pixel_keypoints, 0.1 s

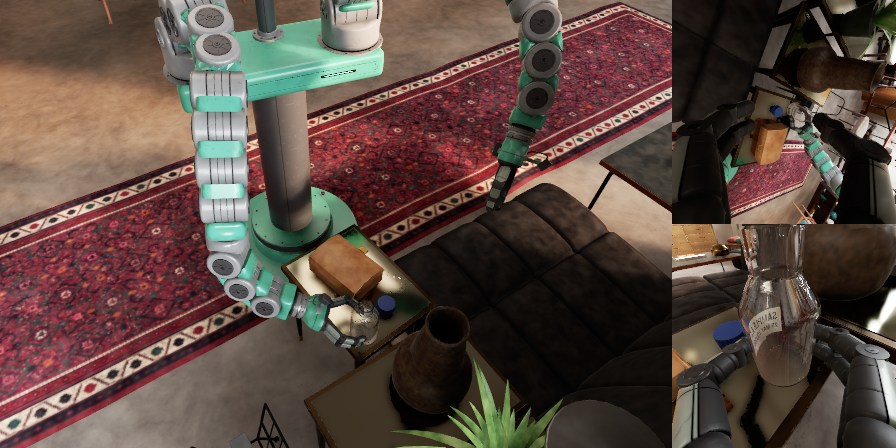R 62 250 1142, 94 33 12, -17 74 -65, 64, tips 0 -43 145, 12 38 147, -12 39 146. L 360 -48 1062, -30 92 24, -40 10 -91, 64, tips 0 41 145, 12 -40 146, -12 -40 147. Camera 1511, 0 -66 -75

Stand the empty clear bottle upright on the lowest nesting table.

R478627500526625502521674498t500499500i500502500m500502500 L675393500653469497656466503t500501500i500500500m500500500
